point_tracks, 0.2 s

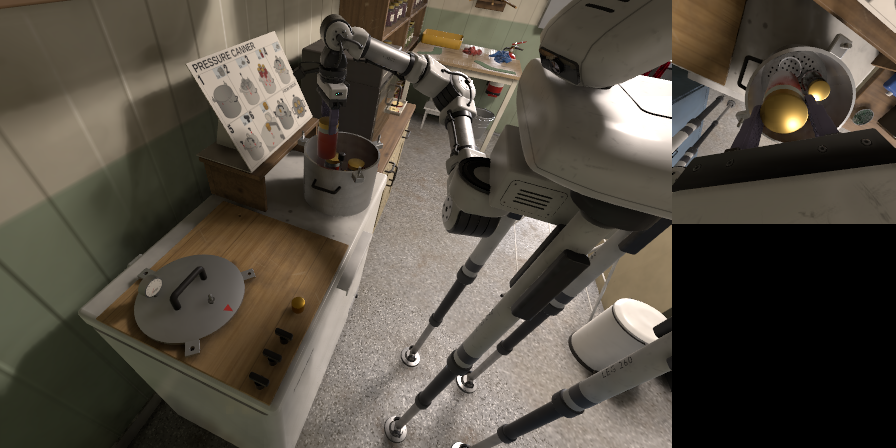R -21 -281 857, -9 72 69, -33 -68 66, 56. Base. Camera 1528, 9 -71 -69
0: (331.1, 78.9, 0.774)
1: (331.9, 129.7, 0.832)
2: (323.5, 117.3, 0.882)
base: (0.000, 0.000, 0.000)

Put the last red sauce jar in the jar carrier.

0: (328.8, 97.2, 0.818)
1: (329.1, 143.3, 0.880)
2: (322.2, 132.2, 0.923)
